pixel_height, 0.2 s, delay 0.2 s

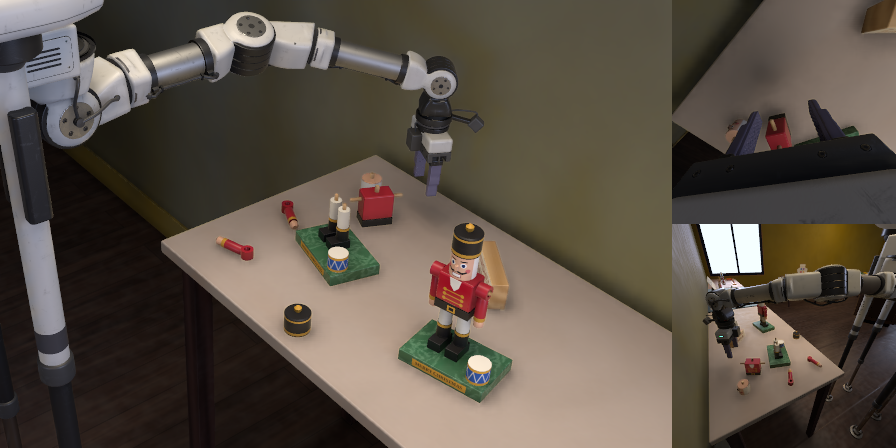R 234 971 1605, 0 100 0, 24 0 -97, 66. Base. Camera 1080, 3 56 83, 100 -6 0

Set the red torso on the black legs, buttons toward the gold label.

R401173118500499500500 B500500500
